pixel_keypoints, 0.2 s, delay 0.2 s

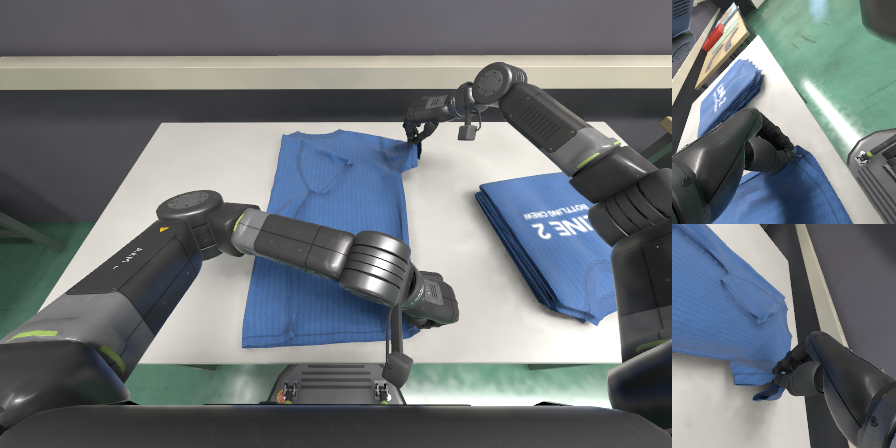R 204 -224 652, 2 31 95, -91 -39 14, 0, tips 14 41 125, 24 50 126, 2 49 127, -13 47 122, -28 49 109. L 147 174 443, -1 56 83, -100 -2 -1, 0, tips 15 -40 125, 21 -53 126, 5 -49 126, -12 -47 122, -28 -49 110. Base. Head 0 52. Camera 533, 0 -56 -83

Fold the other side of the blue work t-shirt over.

R580309464570365472562361472t503522491i496488495m503492496r500500500l500500500 L595609472567640478579641478t506455473i498527486m500514492r500499500l500500500 B500500500 E500500
